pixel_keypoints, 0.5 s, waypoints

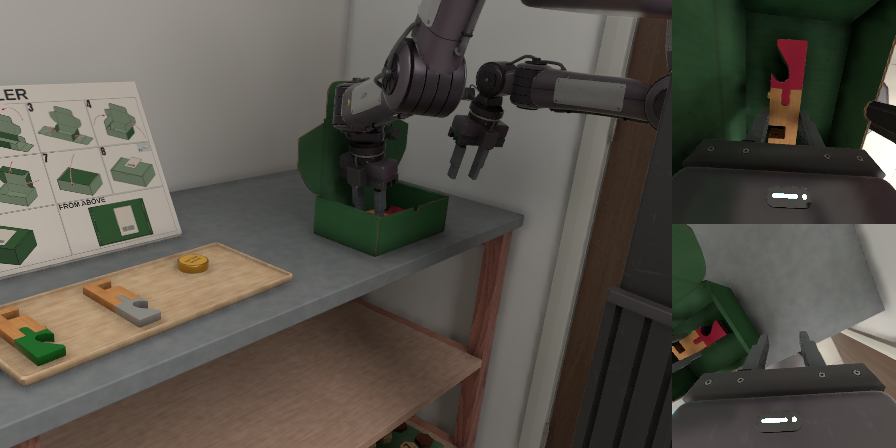R 271 -109 1337, -23 84 49, 91 0 42, 44. L 67 -20 1252, 5 89 45, 74 27 -61, 40. Base. Camera 422, 8 -94 -32

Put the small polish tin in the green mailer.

R644345500 L531397499546489497520475502 B500500500
